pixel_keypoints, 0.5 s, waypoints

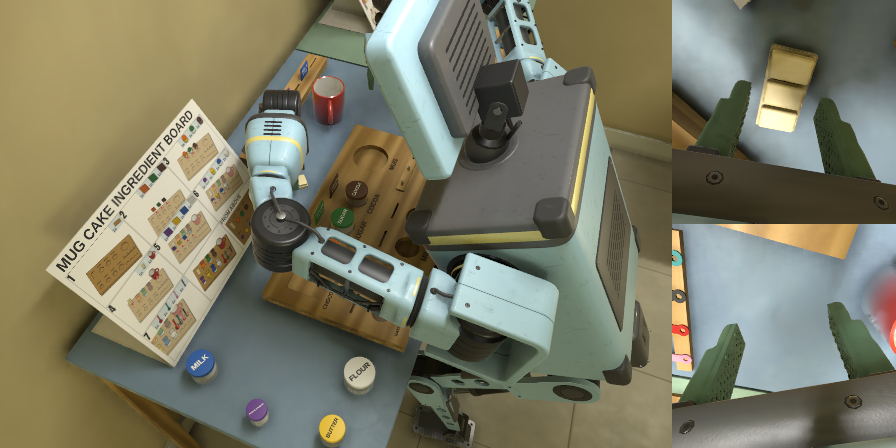R 120 -334 1215, 1 58 81, -100 7 -4, 64. L -105 -111 1195, 1 58 81, -31 -77 56, 49. Base. Camera 941, -1 -58 -81

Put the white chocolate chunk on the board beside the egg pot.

R554222500 L450381513451419511458451512 B500500500
